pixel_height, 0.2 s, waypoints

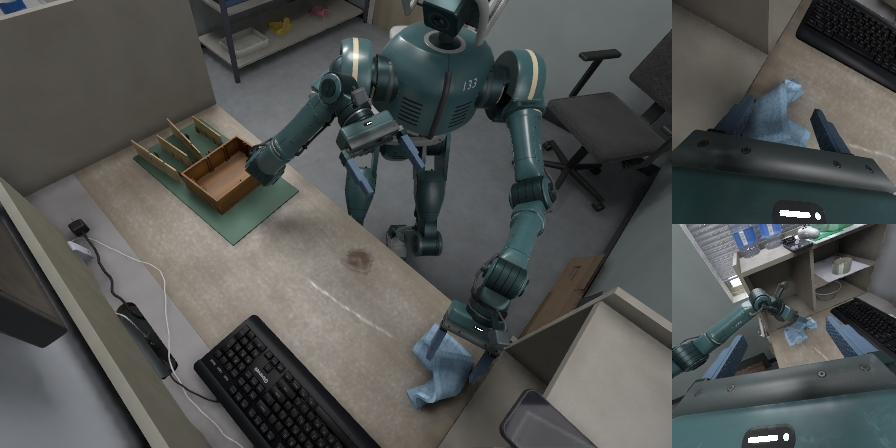R 139 480 430, 51 29 -81, -85 4 -53, 110. L 279 712 144, -30 77 -56, -88 0 47, 80. Base. Camera 812, 5 83 55, 100 -6 0

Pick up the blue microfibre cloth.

R392175332 L448364081
